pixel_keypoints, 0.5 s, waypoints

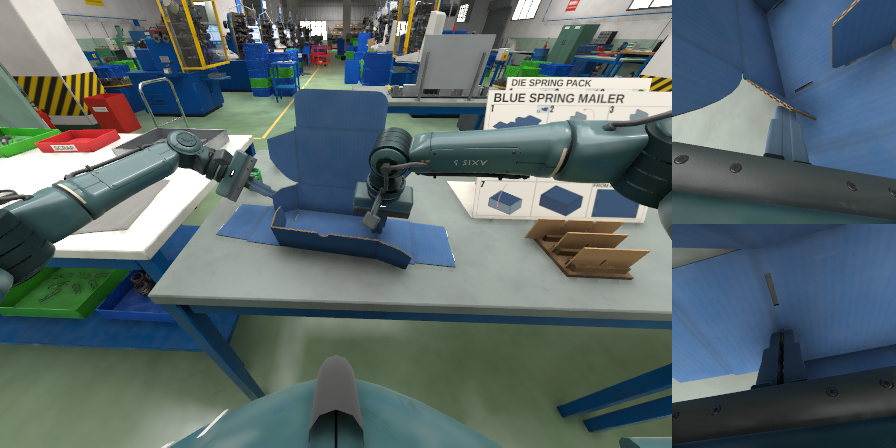R 97 8 528, 4 58 81, -98 -12 13, 3. L -155 -73 568, 80 41 43, -44 90 -3, 0. Base. Head 0 40. Camera 363, 0 -76 -64

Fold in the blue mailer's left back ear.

R547458523543509519536509517 L418435453463477456467465456 B500500500
